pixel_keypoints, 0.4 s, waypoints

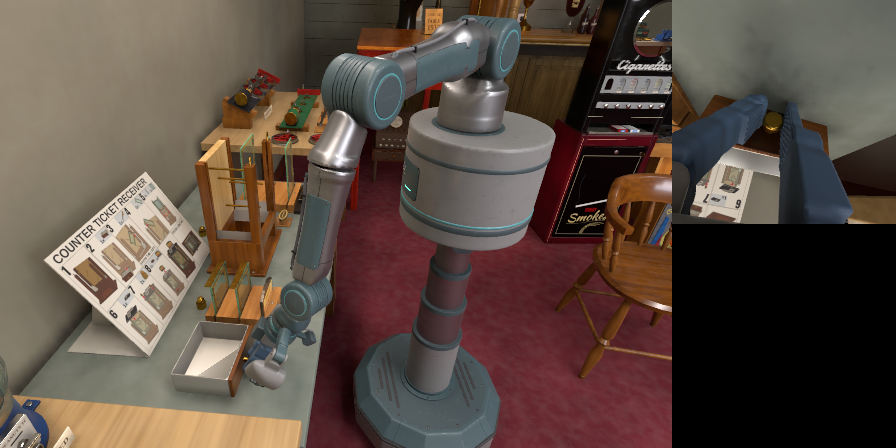R -183 309 874, -52 71 49, -9 52 -85, 20. Base. Camera 743, 2 -85 -52

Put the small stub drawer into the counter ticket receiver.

R473586483442631470443643493 B500500500
